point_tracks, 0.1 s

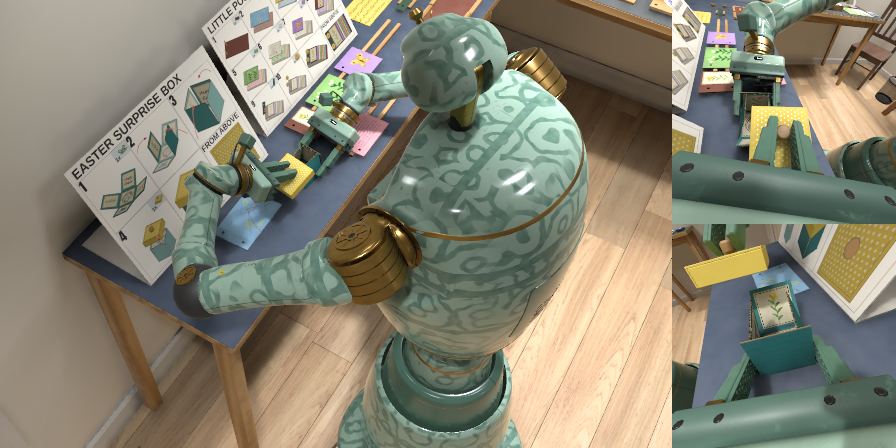R -62 -137 1892, -59 81 -2, -75 -54 39, 66. L -103 -114 1759, 69 -17 70, 61 66 -44, 16. Base. Camera 1464, 0 -59 -81
0: (339.1, 120.1, 1.894)
1: (321.8, 172.3, 1.875)
2: (294.2, 153.1, 1.909)
10: (242.5, 176.7, 1.675)
11: (291.3, 174.6, 1.751)
12: (281.4, 163.7, 1.767)
base: (0.000, 0.000, 0.000)

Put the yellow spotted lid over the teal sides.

0: (339.1, 120.1, 1.894)
1: (321.7, 172.2, 1.875)
2: (294.4, 153.2, 1.909)
10: (240.0, 173.7, 1.695)
11: (286.6, 164.9, 1.771)
12: (281.0, 159.0, 1.779)
